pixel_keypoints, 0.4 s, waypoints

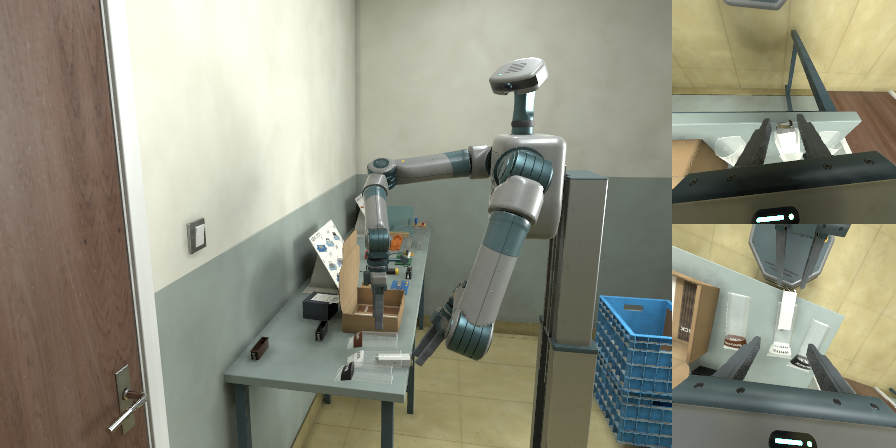R 133 304 1510, 1 98 21, -1 21 -98, 86. L 269 432 1535, -55 81 18, -2 21 -98, 48. Base. Camera 775, -1 -98 -21

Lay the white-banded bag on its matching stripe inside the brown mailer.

R547623510546665510549687511 L612658502587699516586694485 B500500500
